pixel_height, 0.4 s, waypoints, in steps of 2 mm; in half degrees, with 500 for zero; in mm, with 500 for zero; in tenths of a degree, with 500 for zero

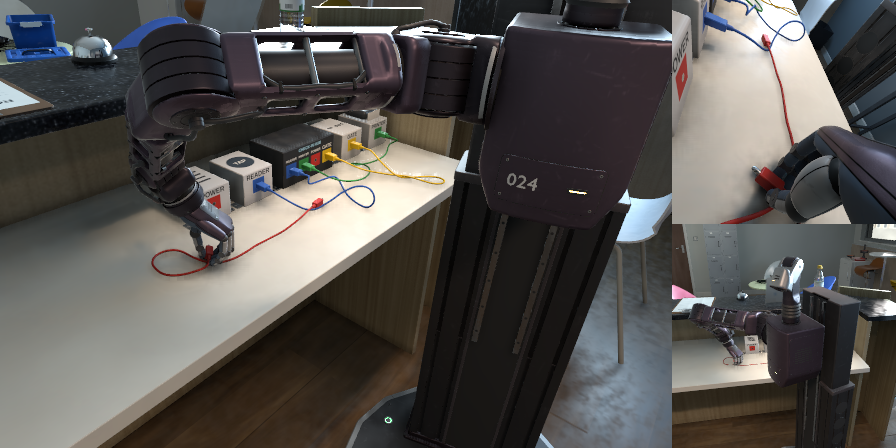R -204 492 720, -23 97 6, 95 21 23, 8, tips 13 30 104, 18 51 105, 3 49 105, -11 46 103, -23 47 92. Base. Camera 1257, 2 51 86, 100 -4 0

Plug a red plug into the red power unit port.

R208239395500500499492t501511496i499494498m500498499r500500500l500500500 B500500500
